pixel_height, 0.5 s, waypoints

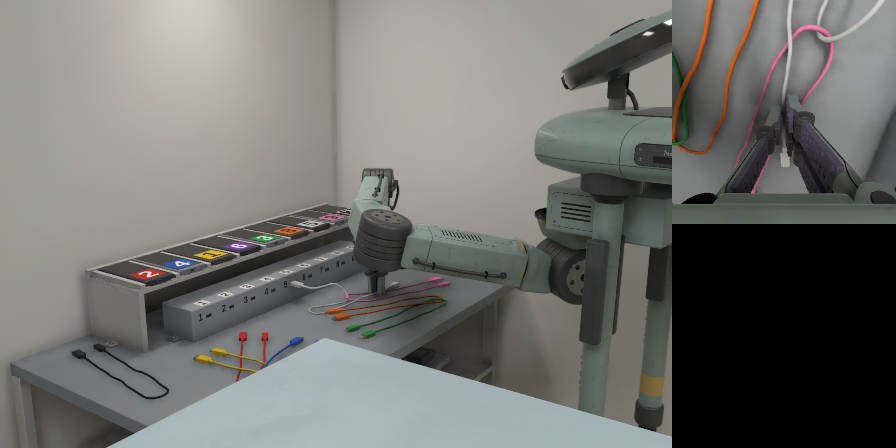R 89 550 1645, 0 100 0, -79 0 62, 4. Base. Camera 570, 0 23 97, 100 2 0

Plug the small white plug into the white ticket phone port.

R363282047500500500496 B500500500
